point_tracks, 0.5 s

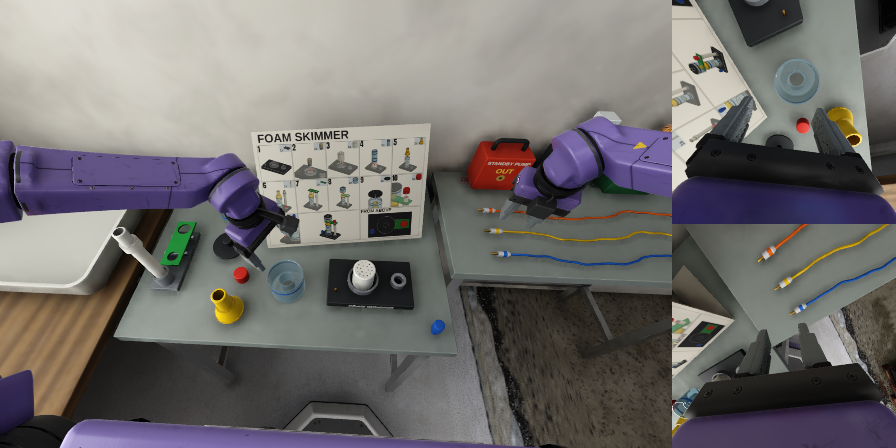R 376 -17 617, 7 42 90, 91 34 -23, 40. L -136 50 636, 15 54 83, -55 74 -39, 83. Base. Head 3 53. Camera 690, 0 -60 -80
0: (551.0, 183.3, 0.509)
1: (502.0, 210.1, 0.624)
2: (532.8, 219.9, 0.610)
10: (249.2, 214.7, 0.537)
11: (255.2, 265.8, 0.616)
12: (285.9, 228.3, 0.656)
base: (0.000, 0.000, 0.000)
head: (0.052, 0.933)

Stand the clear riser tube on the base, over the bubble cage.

0: (551.1, 183.4, 0.509)
1: (502.1, 210.2, 0.624)
2: (532.9, 219.9, 0.610)
10: (230.1, 203.5, 0.546)
11: (251.3, 255.4, 0.625)
12: (264.5, 210.9, 0.673)
